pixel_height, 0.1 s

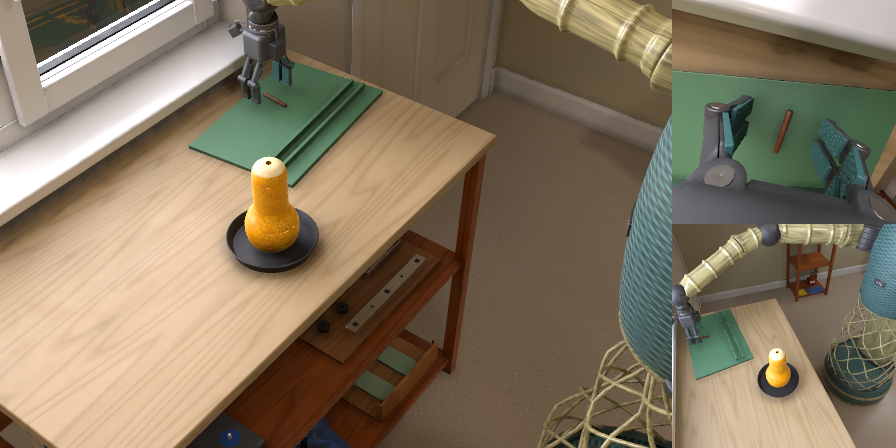R -150 1151 1711, 0 100 0, 67 0 75, 84. Camera 1195, 0 67 74, 100 0 0

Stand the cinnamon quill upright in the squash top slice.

R267086042500501500460
